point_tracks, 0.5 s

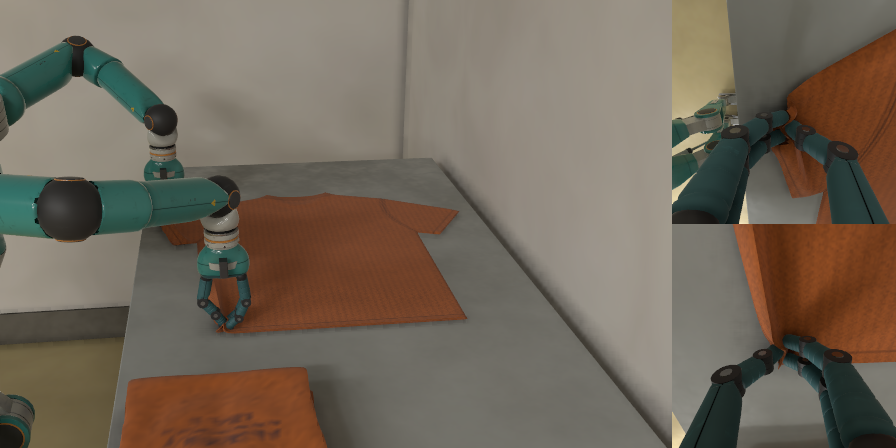R -197 170 1545, 1 92 38, 99 -6 13, 0, tips 0 -9 146, 12 7 147, -12 5 147. L -394 -14 1991, -2 93 38, 99 -4 15, 0, tips 0 10 146, 12 -3 147, -12 -4 146. Base. Camera 763, 1 -93 -38
0: (221.9, 256.6, 1.500)
1: (220.3, 317.6, 1.544)
2: (231.4, 316.7, 1.547)
3: (0.000, -0.009, 0.146)
4: (0.012, 0.007, 0.147)
5: (-0.012, 0.005, 0.147)
10: (162.9, 168.0, 1.946)
11: (170.0, 216.9, 1.993)
12: (161.3, 217.2, 1.990)
13: (0.000, 0.010, 0.146)
14: (0.012, -0.003, 0.147)
15: (-0.012, -0.004, 0.146)
base: (0.000, 0.000, 0.000)

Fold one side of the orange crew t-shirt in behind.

0: (214.5, 253.5, 1.495)
1: (213.0, 314.7, 1.539)
2: (224.2, 313.9, 1.542)
3: (0.000, 0.022, 0.125)
4: (0.012, -0.019, 0.132)
5: (-0.012, -0.018, 0.133)
10: (157.2, 165.1, 1.941)
11: (164.4, 214.2, 1.988)
12: (155.6, 214.5, 1.985)
13: (0.000, -0.021, 0.125)
14: (0.012, 0.023, 0.132)
15: (-0.012, 0.019, 0.132)
